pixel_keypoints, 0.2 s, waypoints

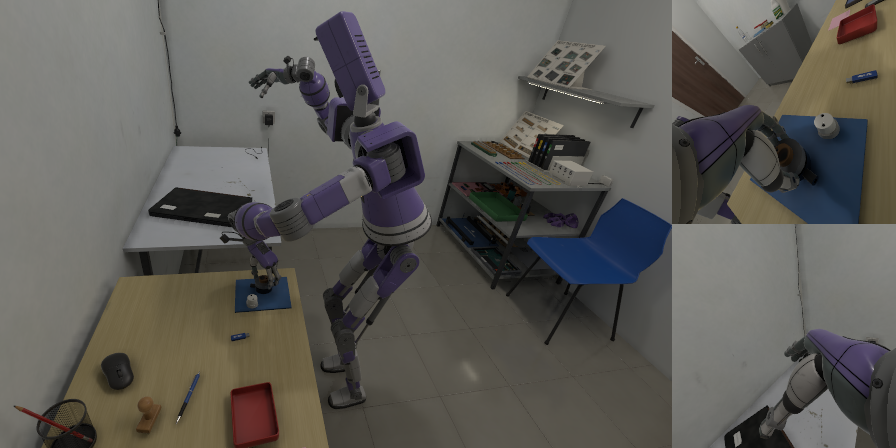R -321 -549 1475, -76 64 10, -47 -66 58, 96, tips 15 -12 123, 21 106 124, 4 106 125, -13 107 122. L -247 192 1235, -9 87 49, -85 -33 41, 51, tips 15 -15 124, 24 -81 125, 5 -80 125, -10 -41 60. Base. Camera 847, 10 -86 -50

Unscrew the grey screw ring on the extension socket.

R443267500 L427541502420581496434588508t502471493i498516498m500517496r500499497 B500500500
